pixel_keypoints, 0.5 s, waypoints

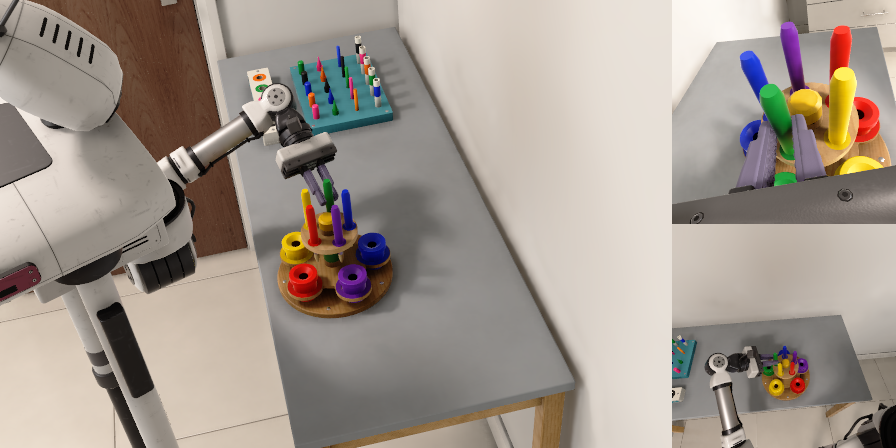R -17 -54 1799, 44 86 -26, -88 37 -28, 16. Base. Camera 1334, -10 -74 -67

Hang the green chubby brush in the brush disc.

R464382500502451501480465499 B500500500
